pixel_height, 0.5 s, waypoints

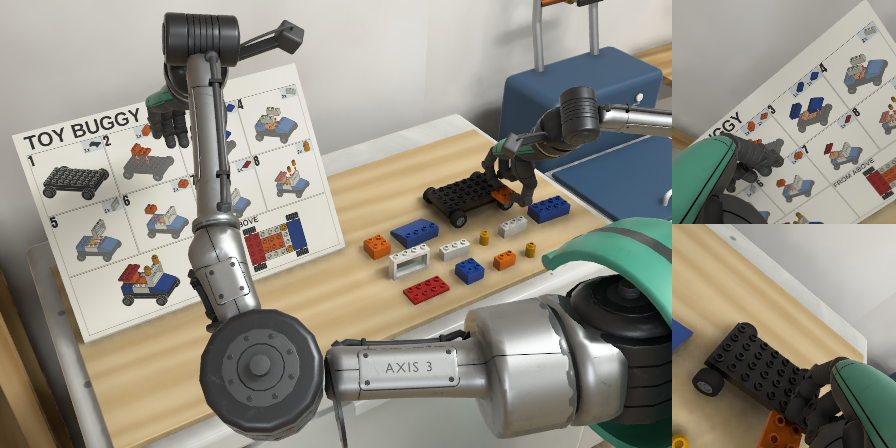R 261 698 970, 0 100 -1, -48 1 88, 16, tips 17 26 106, 18 68 107, 6 45 64, -10 42 57, -22 41 52. L -173 475 758, 0 100 0, 47 0 -88, 96, tips 15 12 123, 21 -106 124, 4 -106 125, -13 -107 122, -28 -104 102. Base. Camera 759, -2 61 79, 100 3 0

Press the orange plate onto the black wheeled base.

R470185052501501500485t500504499i500496499m500500500r500500500l501499501 L206157284500500500500 B500500500
